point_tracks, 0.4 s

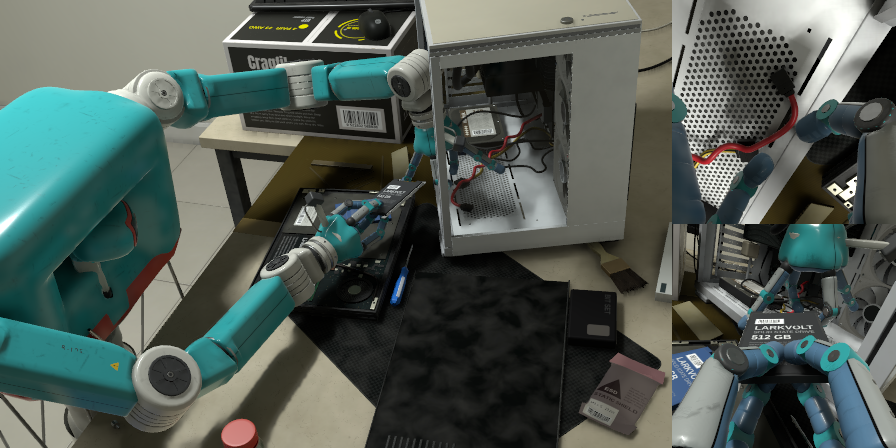R 69 -26 1434, 68 -55 49, 71 67 -24, 6, tips 0 -8 123, 9 0 122, 0 12 123, -12 0 123. L 207 -78 1500, 36 79 49, -33 60 -73, 26, tips 0 20 111, 93 0 112, 0 -20 111, -91 0 113. Camera 936, -14 -79 -59
0: (327.1, 247.1, 1.375)
1: (369.7, 202.6, 1.437)
2: (380.7, 212.7, 1.431)
3: (0.000, -0.008, 0.123)
4: (0.009, 0.000, 0.122)
5: (0.000, 0.012, 0.123)
6: (-0.012, 0.000, 0.123)
10: (430.4, 122.3, 1.441)
11: (447.9, 186.6, 1.484)
12: (453.8, 172.1, 1.517)
13: (0.000, 0.020, 0.111)
14: (0.093, 0.000, 0.112)
15: (0.000, -0.020, 0.111)
16: (-0.091, 0.000, 0.113)

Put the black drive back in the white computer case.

0: (326.9, 247.0, 1.376)
1: (370.8, 203.7, 1.436)
2: (379.2, 211.4, 1.431)
3: (-0.002, 0.014, 0.108)
4: (-0.020, 0.001, 0.097)
5: (-0.005, -0.021, 0.096)
6: (0.021, 0.001, 0.096)
10: (427.4, 115.1, 1.442)
11: (443.3, 180.3, 1.484)
12: (451.7, 166.3, 1.515)
13: (0.000, 0.019, 0.111)
14: (0.094, 0.000, 0.110)
16: (-0.095, 0.000, 0.109)
